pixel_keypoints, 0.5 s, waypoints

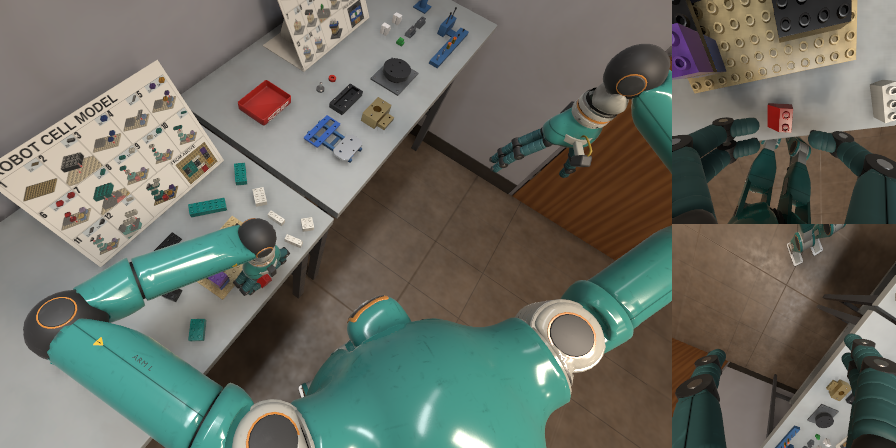R 397 -116 703, -12 43 90, -99 -13 -7, 126, tips 0 -75 146, 12 74 147, -12 74 147. L -174 126 852, -12 43 90, 72 -59 38, 47, tips 0 33 129, 12 -32 130, -12 -31 130. Base. Camera 875, 12 -43 -89

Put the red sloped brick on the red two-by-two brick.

L423558542435570535417593539t500501500i500500500m500500500
